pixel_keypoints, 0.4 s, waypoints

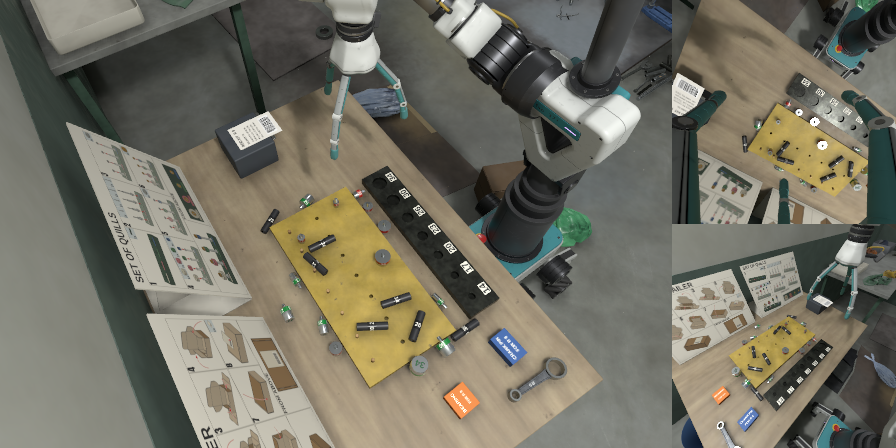R 38 -208 916, 4 49 87, 57 70 -43, 175, tips 0 -96 200, 83 48 200, -83 48 200. Base. Camera 946, -4 -49 -87

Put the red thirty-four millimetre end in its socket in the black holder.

R518278511494309505545389515t500513500i489494500m511494500
